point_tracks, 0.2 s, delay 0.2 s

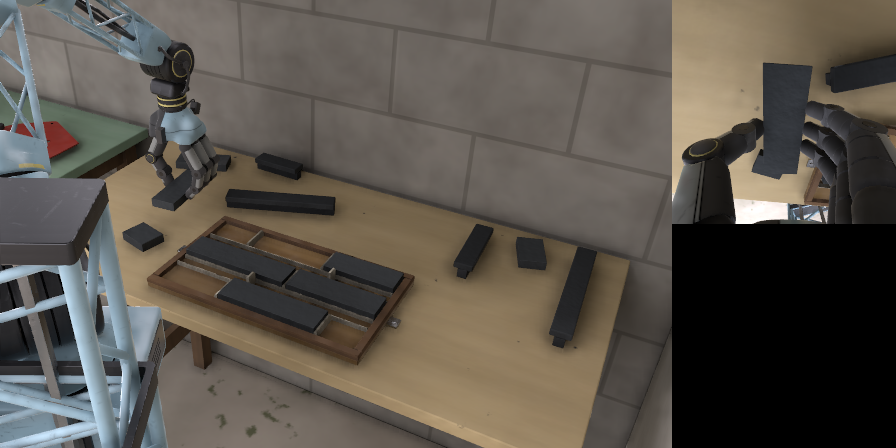R -340 -97 1519, 0 84 55, 94 19 -29, 49, tips 0 -38 175, 30 35 178, 0 35 178, -30 35 178. Base. Camera 836, 2 -84 -54
0: (175.5, 130.3, 1.454)
1: (168.6, 176.8, 1.529)
2: (195.8, 182.2, 1.509)
3: (0.000, -0.038, 0.175)
4: (0.030, 0.035, 0.178)
5: (0.000, 0.035, 0.178)
6: (-0.030, 0.035, 0.178)
base: (0.000, 0.000, 0.000)

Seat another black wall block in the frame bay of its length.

0: (196.7, 133.7, 1.418)
1: (190.1, 183.3, 1.486)
2: (215.0, 184.1, 1.484)
3: (0.000, -0.014, 0.169)
4: (0.030, 0.023, 0.176)
5: (0.000, 0.022, 0.175)
6: (-0.030, 0.022, 0.175)
